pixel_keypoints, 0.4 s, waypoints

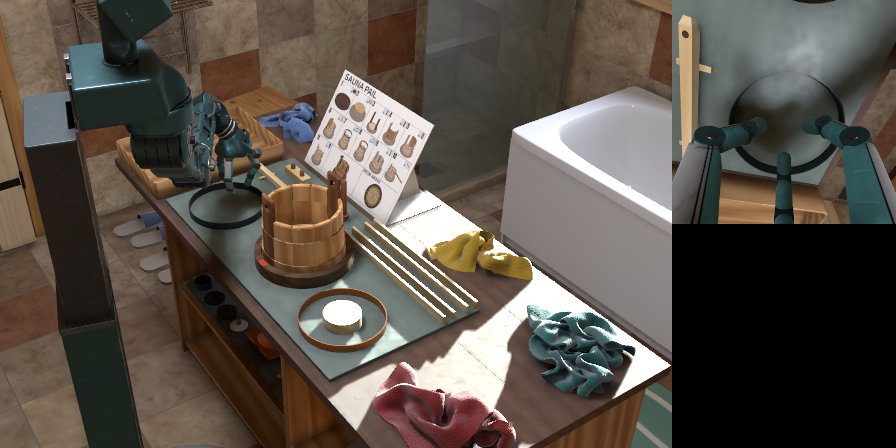R -271 -110 2371, 0 85 52, -95 17 -28, 48, tips 0 -32 152, 28 16 152, -28 16 152. Base. Camera 2184, -1 -83 -56

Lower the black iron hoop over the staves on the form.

R386394512400448514379455514t500500500i500500500m500500500 B500500500
